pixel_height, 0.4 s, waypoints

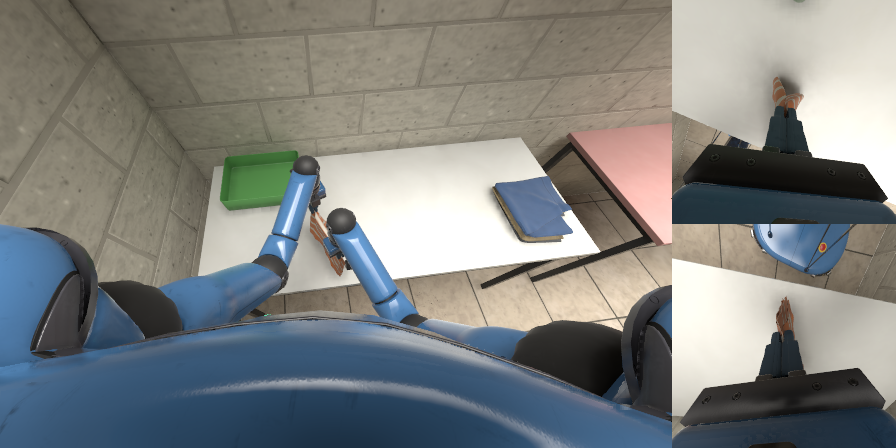R 13 756 287, 0 100 0, -88 0 -47, 5. L -86 755 467, 0 100 0, 88 0 48, 4. Base. Head 5 62. Camera 944, 0 88 47, 100 0 0

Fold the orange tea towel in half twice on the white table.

R339253188500500500501 L312207190500500500501 B442552580
